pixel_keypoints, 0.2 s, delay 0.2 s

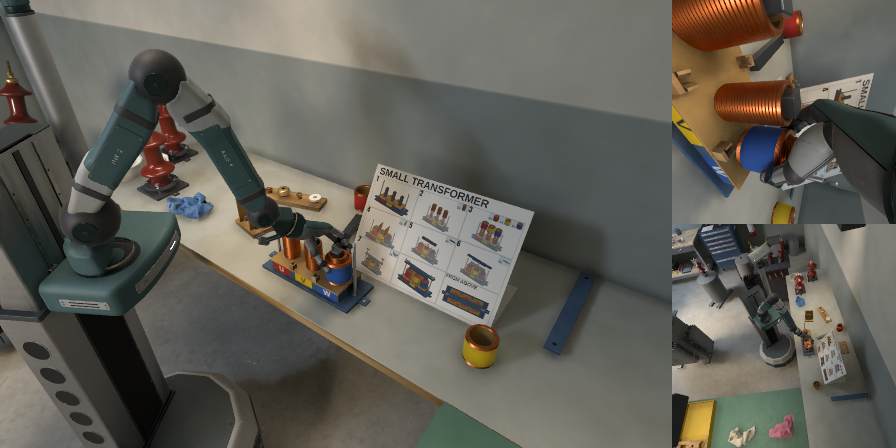R 1 92 1122, 55 83 13, 59 -49 64, 63, tips 15 7 124, 21 84 125, 5 85 125. Base. Camera 814, -4 -82 -57

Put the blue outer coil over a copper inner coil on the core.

R474494500488568495511537505t501490500i500512500m500510500 B500500500
